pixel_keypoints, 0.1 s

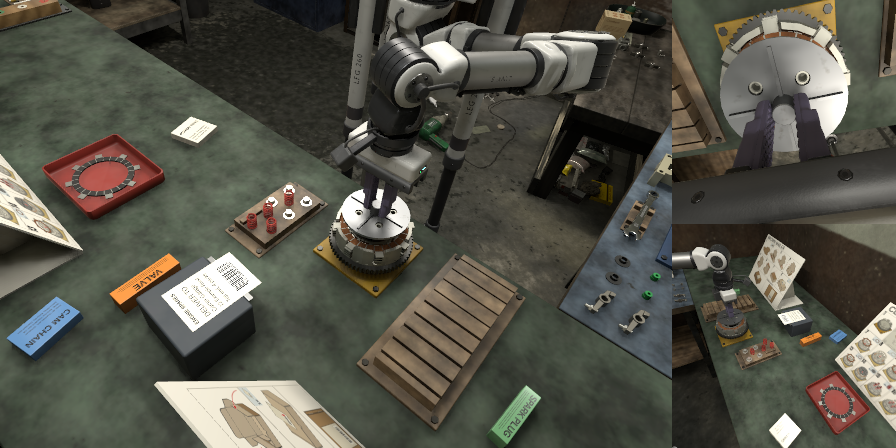R 65 -31 696, -7 67 74, -78 -50 38, 19. Base. Camera 610, 7 -67 -74

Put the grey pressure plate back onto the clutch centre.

R553380503545476508534467498 B500500500
